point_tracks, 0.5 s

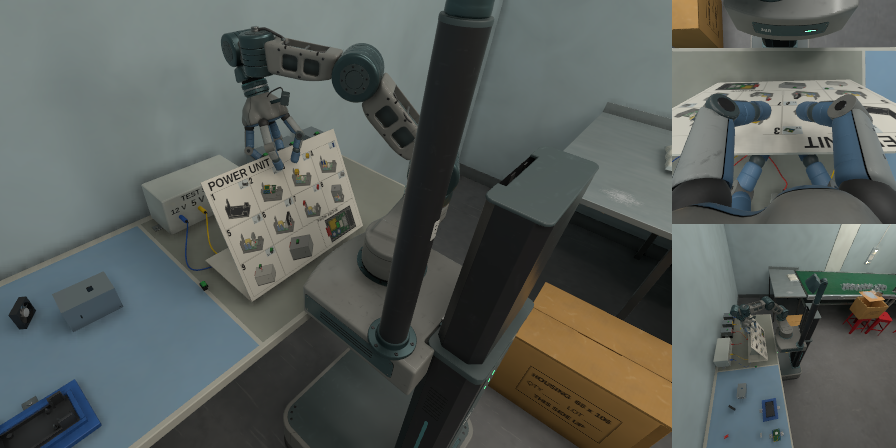R -137 -156 939, 28 90 34, -96 26 10, 48, tips 0 -34 158, 33 0 158, 0 33 158, -33 0 158. Base. Camera 735, 5 -78 -63
0: (262.6, 110.3, 0.898)
1: (292.3, 155.5, 0.935)
2: (266.2, 163.0, 0.942)
3: (0.000, -0.034, 0.158)
4: (0.033, 0.000, 0.158)
5: (0.000, 0.033, 0.158)
6: (-0.033, 0.000, 0.158)
base: (0.000, 0.000, 0.000)

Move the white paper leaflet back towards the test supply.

0: (265.2, 87.4, 0.854)
1: (292.7, 137.4, 0.911)
2: (259.5, 141.8, 0.914)
3: (0.000, -0.040, 0.157)
4: (0.040, 0.000, 0.158)
5: (0.000, 0.040, 0.158)
6: (-0.039, 0.000, 0.158)
